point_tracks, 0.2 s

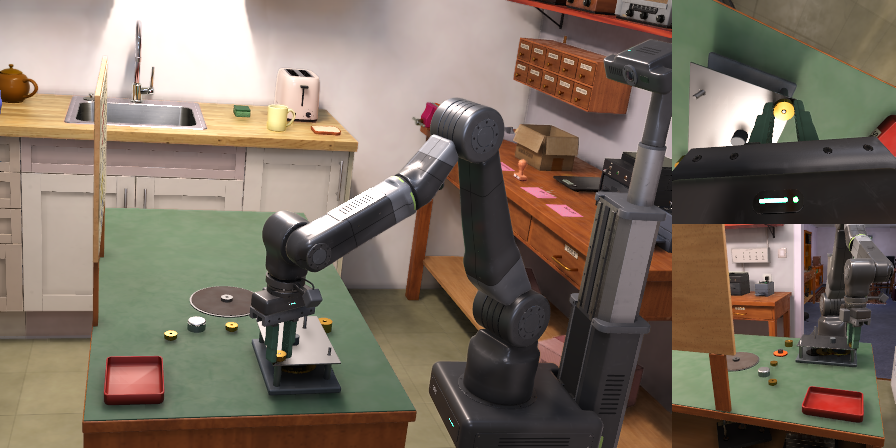R -102 231 1531, -10 94 32, -76 14 -63, 24. Base. Camera 798, 10 -94 -32
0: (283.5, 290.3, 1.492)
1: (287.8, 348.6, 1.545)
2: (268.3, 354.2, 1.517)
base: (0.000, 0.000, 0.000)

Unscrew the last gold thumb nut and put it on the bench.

0: (283.5, 288.7, 1.491)
1: (281.8, 346.6, 1.543)
2: (274.4, 353.2, 1.517)
